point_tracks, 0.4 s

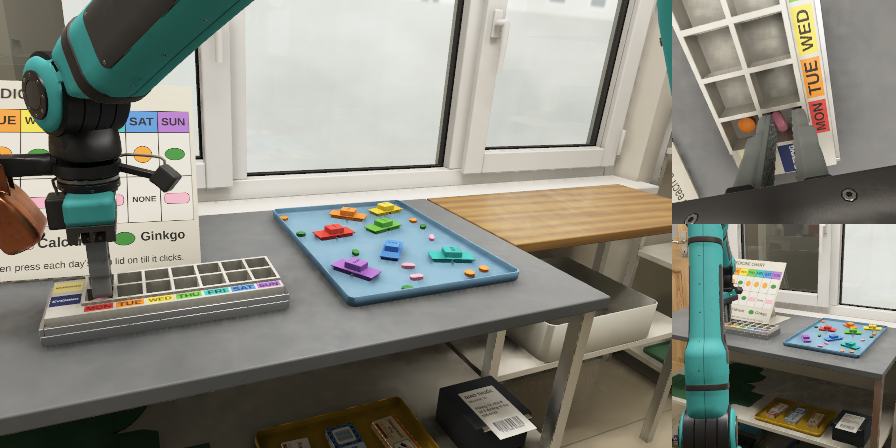R -284 71 586, -5 94 34, 38 33 -86, 15. Camera 331, 5 -94 -34
0: (89.3, 186.4, 0.545)
1: (101.9, 275.4, 0.601)
2: (100.8, 288.0, 0.571)

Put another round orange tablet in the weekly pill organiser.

0: (117.9, 173.4, 0.556)
1: (127.5, 259.9, 0.617)
2: (127.8, 276.0, 0.576)
